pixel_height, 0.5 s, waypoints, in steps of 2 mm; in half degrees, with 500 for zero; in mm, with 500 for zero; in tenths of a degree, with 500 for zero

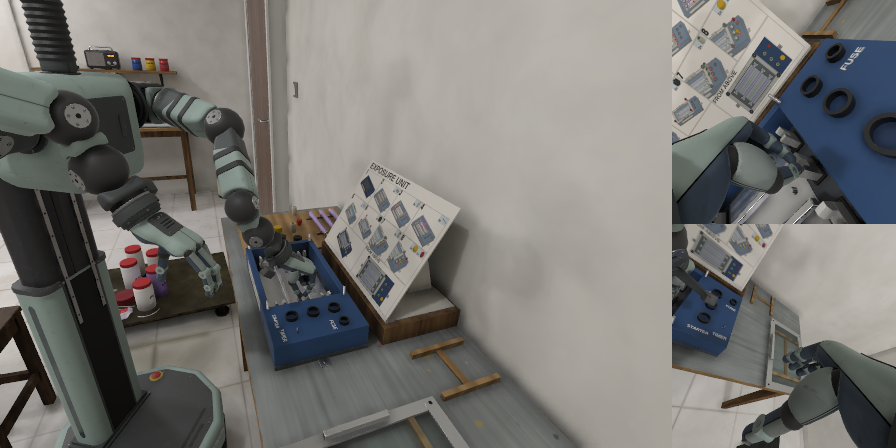R -223 318 463, 0 100 0, 99 0 -16, 81, tips 13 -8 104, 18 87 105, 3 87 105, -11 87 102. L -62 512 703, 0 100 1, -93 0 -36, 0, tips 13 -32 103, 14 -45 104, 5 -36 62, -8 -34 55. Base. Camera 1376, 2 42 91, 100 -4 0

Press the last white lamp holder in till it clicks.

R187279529t500500500i500500500m500501500r500500500 L302296426500500500506t499508503i499494502m500500500r500500500 B500500500
